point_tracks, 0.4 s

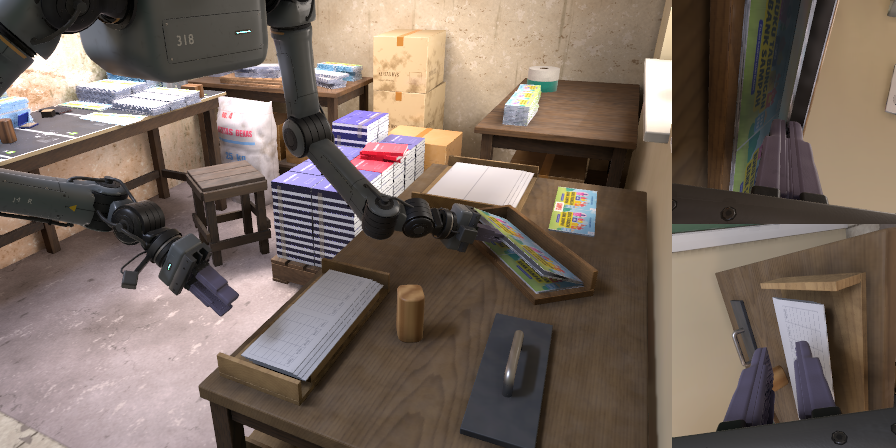R -187 131 902, 75 64 -13, -46 66 60, 22. L 367 26 1223, 93 19 31, 30 -89 -35, 1. Base. Camera 619, -3 -90 -43
0: (173.7, 254.3, 0.918)
1: (228.6, 293.5, 0.889)
2: (220.3, 307.6, 0.915)
10: (449.8, 224.7, 1.186)
11: (496.9, 230.4, 1.220)
12: (493.2, 238.6, 1.227)
base: (0.000, 0.000, 0.000)

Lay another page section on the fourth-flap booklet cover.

0: (173.7, 254.6, 0.918)
1: (228.6, 293.8, 0.889)
2: (220.3, 307.9, 0.915)
10: (449.9, 224.5, 1.186)
11: (498.0, 228.1, 1.218)
12: (492.1, 240.9, 1.229)
